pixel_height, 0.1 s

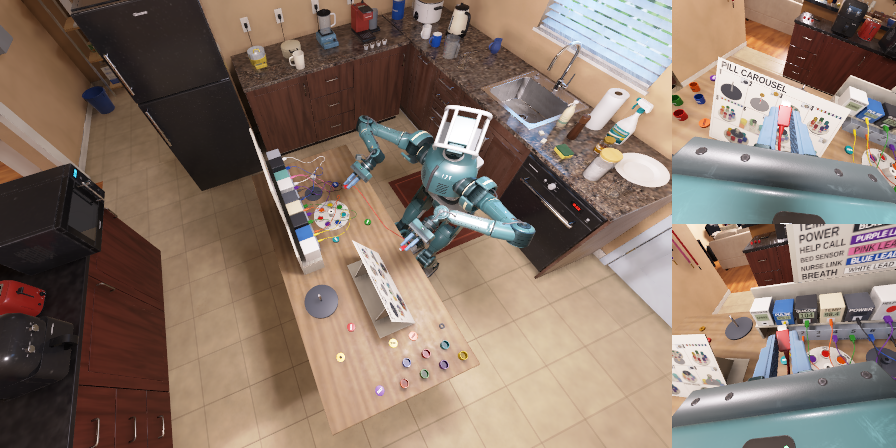R -30 1155 964, -75 43 -50, -56 0 83, 17. L 216 1152 598, -75 43 -51, -56 -1 83, 17. Base. Camera 1508, -7 84 53, 100 8 0

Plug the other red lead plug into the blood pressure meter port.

R347184353500500500483 L404245356500500500483 B502496506
